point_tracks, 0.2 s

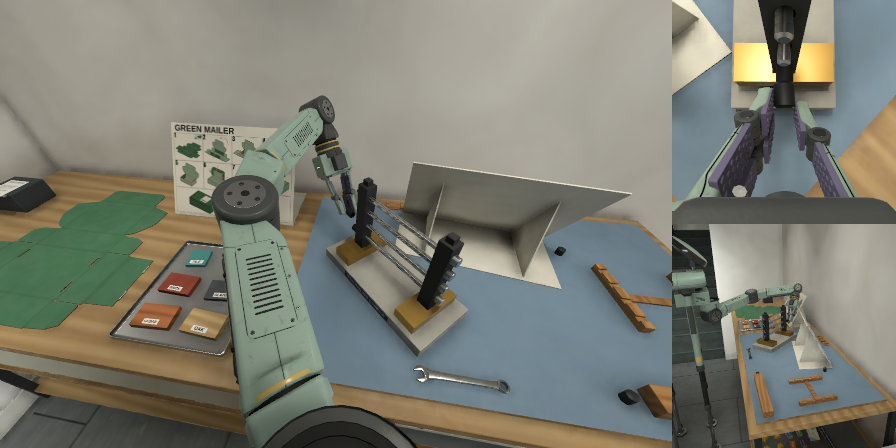R 27 -47 693, 30 93 23, -82 37 -43, 19. Base. Camera 561, 0 -75 -66
0: (331.3, 162.3, 0.666)
1: (350.5, 203.2, 0.702)
2: (339.0, 208.1, 0.685)
base: (0.000, 0.000, 0.000)

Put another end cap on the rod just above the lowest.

0: (332.2, 161.4, 0.661)
1: (348.8, 203.8, 0.692)
2: (342.8, 206.4, 0.683)
